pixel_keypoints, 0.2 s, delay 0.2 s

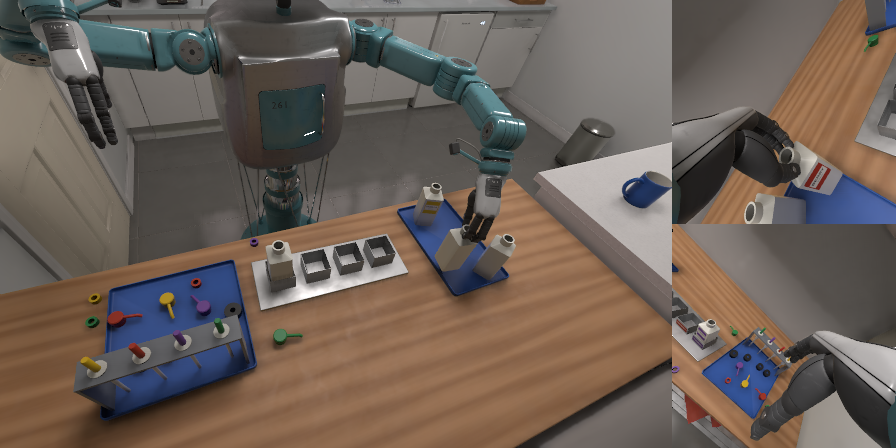R -382 -175 528, -9 66 75, 43 70 -57, 96, tips 15 -12 123, 21 106 124, 4 106 125. L 311 12 748, -9 66 74, 8 -74 67, 21, tips 15 -29 124, 24 -65 125, 6 -65 125. Base. Camera 710, 10 -66 -75

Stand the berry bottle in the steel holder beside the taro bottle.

R233225500 L616432431594488434597500446t501488497i499505499m500506498 B500500500
